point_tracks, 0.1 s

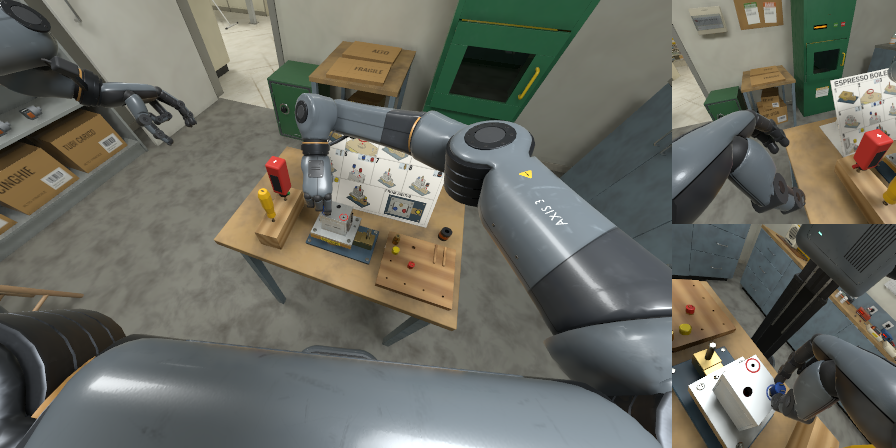R -30 -44 586, 0 56 83, -1 83 -56, 3, tips 17 32 123, 25 59 125, 6 45 63, -13 42 57. L -383 -230 542, 48 60 64, -30 79 -53, 61, tips 17 -8 124, 27 -85 125, 6 -86 124, -13 -40 67. Base. Head 5 56. Camera 1435, 0 -56 -83
0: (321.2, 171.9, 0.487)
1: (323.9, 202.8, 0.593)
2: (323.5, 209.8, 0.580)
3: (0.017, 0.032, 0.123)
4: (0.025, 0.059, 0.125)
5: (0.006, 0.045, 0.063)
6: (-0.013, 0.042, 0.057)
10: (123.3, 77.7, 0.466)
11: (165.2, 138.0, 0.521)
12: (187.6, 119.0, 0.564)
13: (0.017, -0.008, 0.124)
14: (0.027, -0.085, 0.125)
15: (0.006, -0.086, 0.124)
16: (-0.013, -0.040, 0.067)
base: (0.000, 0.000, 0.000)
head: (0.093, 0.977)

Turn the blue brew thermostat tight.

0: (321.1, 171.8, 0.487)
1: (323.8, 203.2, 0.592)
2: (323.6, 209.2, 0.581)
3: (0.018, 0.035, 0.122)
4: (0.025, 0.056, 0.124)
6: (-0.013, 0.043, 0.057)
10: (123.8, 77.5, 0.466)
11: (165.6, 137.9, 0.521)
12: (188.0, 118.9, 0.564)
13: (0.017, -0.008, 0.123)
16: (-0.013, -0.041, 0.066)
